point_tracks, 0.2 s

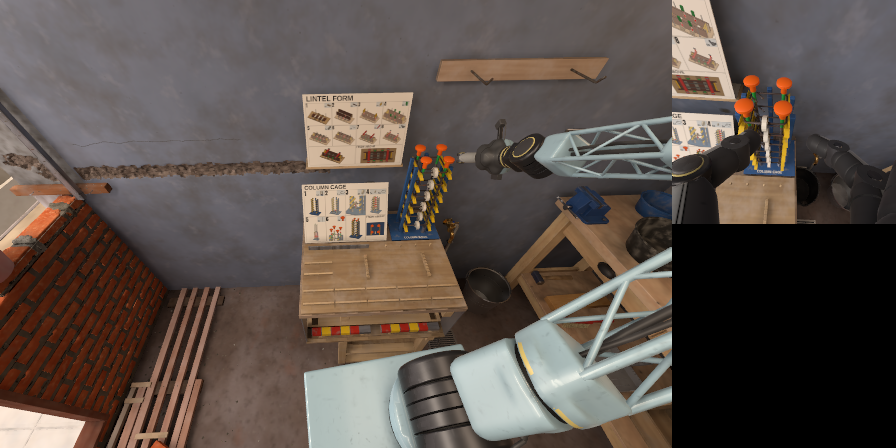R 467 -227 904, -4 -24 97, 100 -4 3, 52, tips 0 -39 176, 30 124 157, 0 37 178, -30 124 157. Base. Camera 1079, 0 -68 -74
0: (494.2, 156.0, 0.788)
1: (461.8, 156.6, 0.903)
2: (482.6, 155.9, 0.905)
3: (0.000, -0.039, 0.176)
4: (0.030, 0.124, 0.157)
5: (0.000, 0.037, 0.178)
6: (-0.030, 0.124, 0.157)
base: (0.000, 0.000, 0.000)

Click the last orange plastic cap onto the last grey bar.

done
